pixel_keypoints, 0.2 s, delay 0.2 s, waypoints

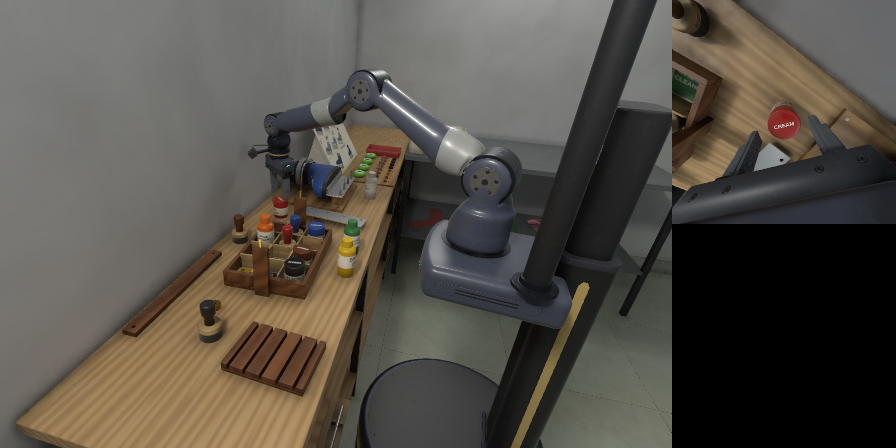R -188 -109 1249, -4 89 45, -59 -39 71, 69. Base. Camera 564, 5 -89 -45

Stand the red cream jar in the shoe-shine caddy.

R443408508450466507437452507 B500500500
